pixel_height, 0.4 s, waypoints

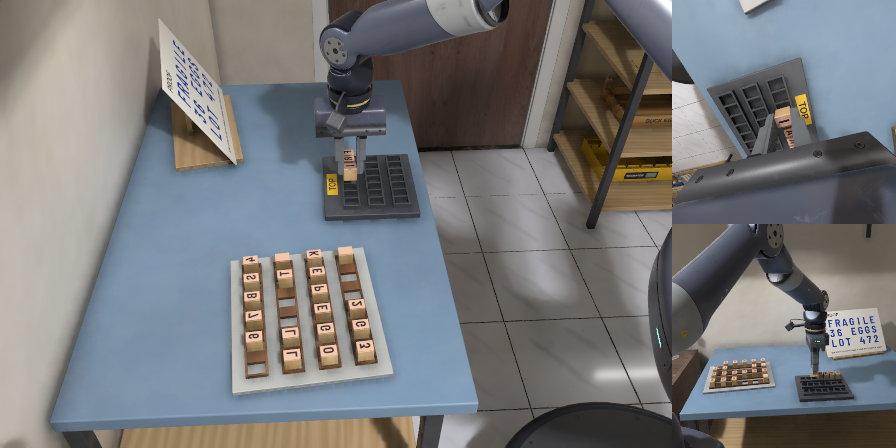R 17 629 850, 1 100 0, -100 1 -4, 21. Camera 698, -1 67 75, 100 1 0

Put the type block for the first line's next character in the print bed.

R349174049500501500490
